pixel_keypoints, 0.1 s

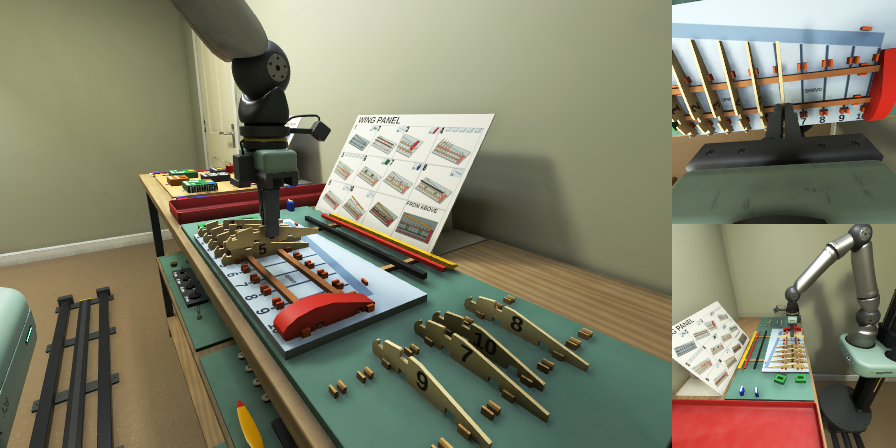R -102 6 510, -1 95 30, 54 26 -80, 3. Camera 250, 1 -95 -30

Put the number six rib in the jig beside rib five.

R431407522431518516436523524
